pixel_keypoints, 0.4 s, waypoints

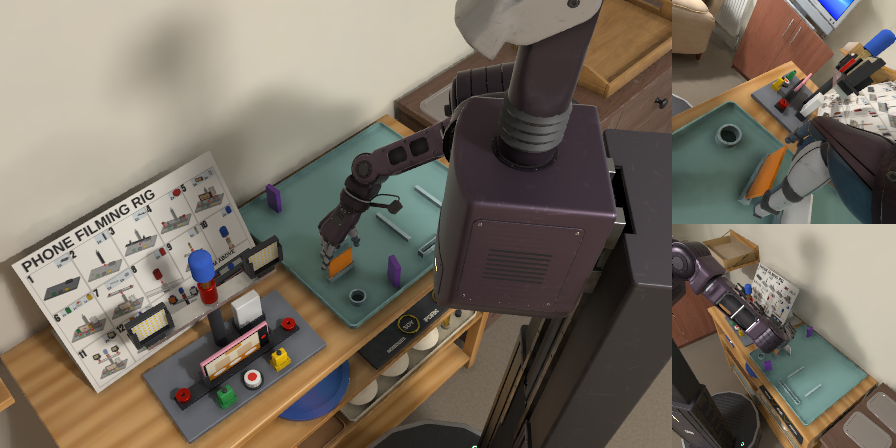R 9 63 1407, 1 66 75, -74 51 -44, 55, tips 13 -7 104, 13 85 105, 6 37 62, -8 34 55, -18 33 50. Base. Camera 1184, -1 -65 -76

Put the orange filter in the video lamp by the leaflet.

R504489502515532501491558503t500500500i500500500m500500500r500500499l500500500 B500500500
